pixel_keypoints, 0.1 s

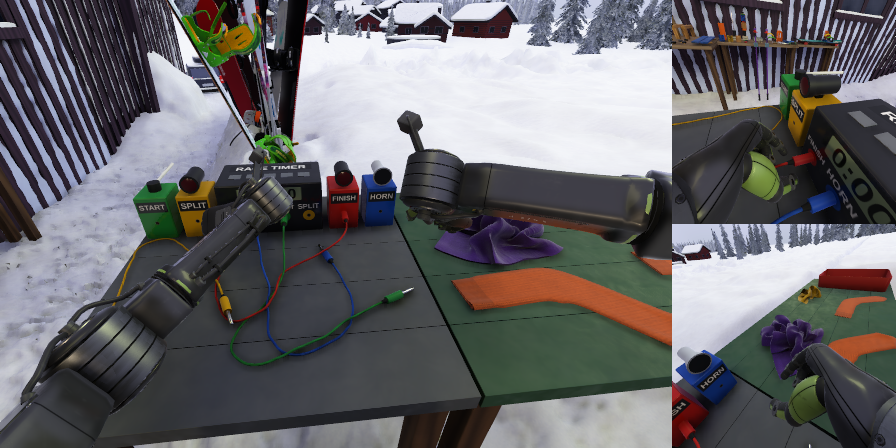R 163 -19 592, -23 31 92, 94 -16 29, 19, tips 15 23 124, 15 71 125, 7 43 74, -10 40 66, -21 39 59. L -232 11 710, -7 30 95, 99 -6 9, 17, tips 15 -25 124, 15 -70 125, 6 -44 73, -10 -41 62, -21 -40 58. Base. Camera 1218, 0 -84 -54

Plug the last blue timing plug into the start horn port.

R592455525549496517570490521t500500500i499500500m500500500r500500499l501500500 L380478498406504499385506498t500501500i499499500m500500501r500500502l500501501 B500500500
